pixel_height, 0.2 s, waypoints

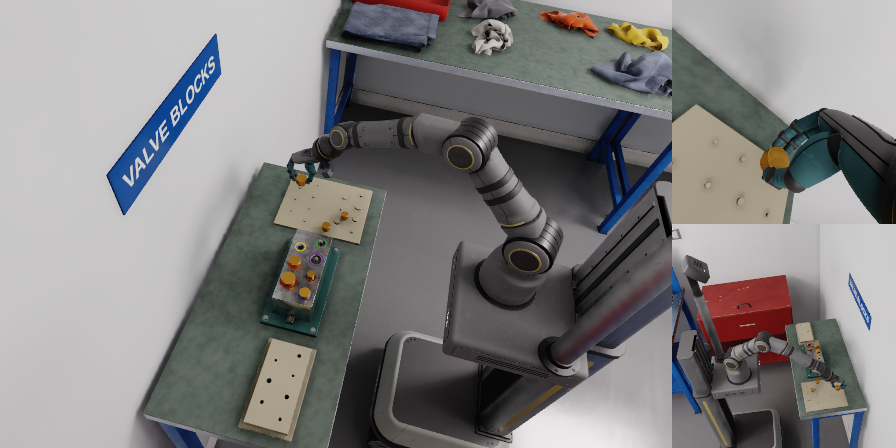R -13 936 888, 0 100 0, -92 0 39, 24, tips 13 20 104, 20 56 106, 5 57 105. Base. Camera 1018, 7 78 62, 100 -9 0

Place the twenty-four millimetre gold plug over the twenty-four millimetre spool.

R304188105500500500485t501513497i499495498m500495498 B500500501
